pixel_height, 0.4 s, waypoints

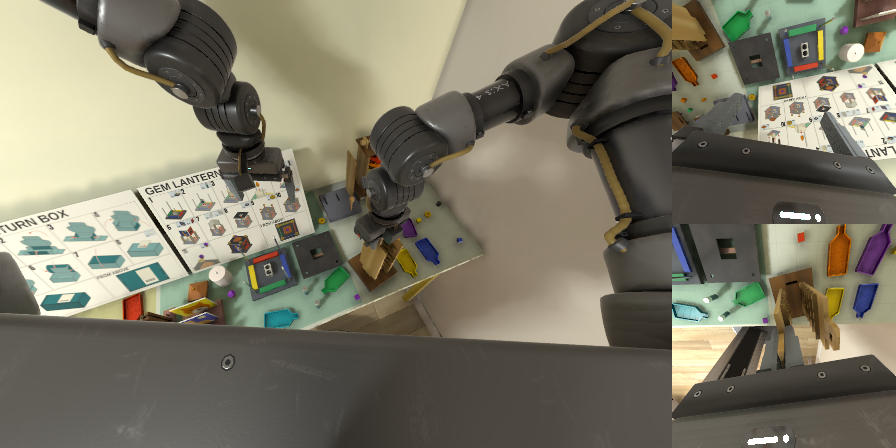R 96 489 255, 0 100 0, 83 0 55, 6. L -162 400 329, 0 100 0, -100 0 5, 110. Base. Camera 710, 0 85 53, 100 0 0

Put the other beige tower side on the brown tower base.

R373243211499500500494 L264195311500500500500 B500500500
